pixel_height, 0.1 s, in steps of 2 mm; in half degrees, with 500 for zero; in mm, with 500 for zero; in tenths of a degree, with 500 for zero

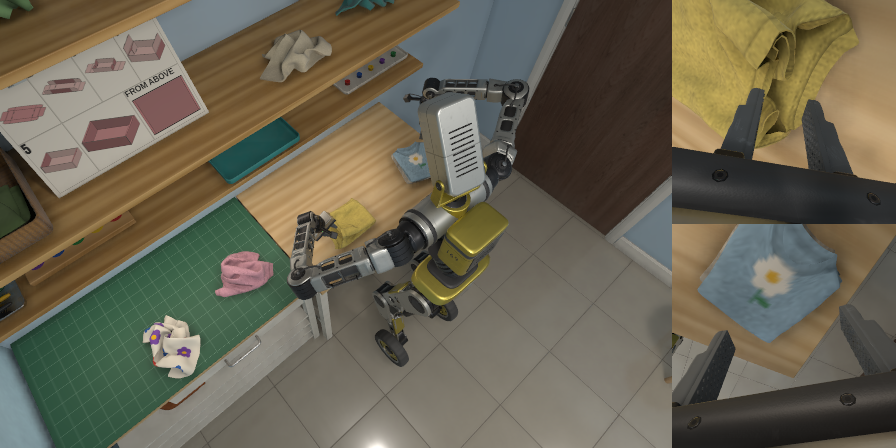R 324 1326 1223, 0 100 0, 17 0 99, 88. L -60 1489 836, 37 88 31, -67 48 -57, 33. Base. Camera 2303, -2 86 50, 100 3 0

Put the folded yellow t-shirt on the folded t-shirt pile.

R422127488 L326231411495500507505 B500500500
